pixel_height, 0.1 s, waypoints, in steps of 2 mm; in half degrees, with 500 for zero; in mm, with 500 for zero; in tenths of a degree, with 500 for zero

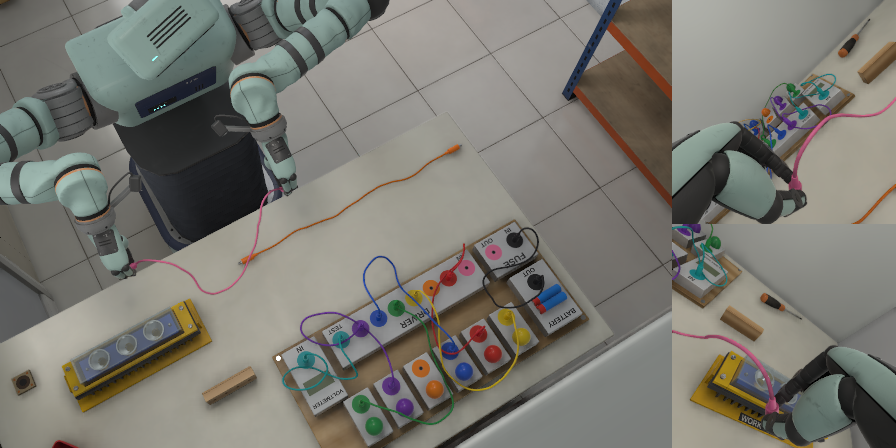R -383 1159 409, 4 100 5, 24 3 -97, 2, tips 12 29 105, 14 49 106, 5 37 55. L -112 1157 565, 1 100 -10, -54 9 84, 2, tips 12 -29 104, 13 -50 105, 5 -37 55. Base. Camera 2180, -1 92 39, 100 1 0

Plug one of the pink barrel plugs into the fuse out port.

R135260516504496484498t501507498i501492497m500500500 L276187516493496516498t501495499i500505499m500500500 B500500500
